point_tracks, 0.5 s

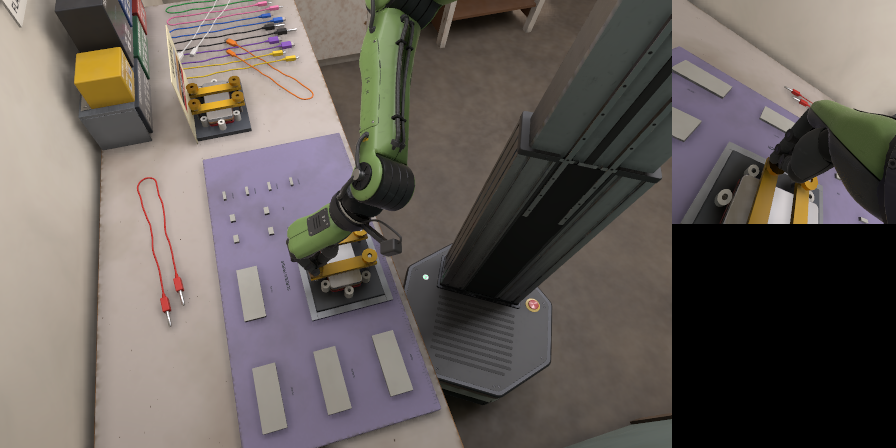R -36 72 705, 1 51 86, -99 14 -7, 0, tips 15 50 119, 25 47 125, 5 47 124, -10 41 60. Base. Camera 728, 1 -51 -86
0: (310.0, 230.0, 0.602)
1: (320.1, 263.6, 0.706)
2: (308.6, 265.3, 0.705)
3: (0.015, 0.050, 0.119)
4: (0.025, 0.047, 0.125)
5: (0.005, 0.047, 0.124)
6: (-0.010, 0.041, 0.060)
base: (0.000, 0.000, 0.000)

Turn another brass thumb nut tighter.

0: (309.8, 234.4, 0.613)
1: (320.6, 266.2, 0.718)
2: (309.4, 268.7, 0.716)
3: (0.011, 0.044, 0.120)
4: (0.028, 0.052, 0.126)
5: (0.004, 0.050, 0.126)
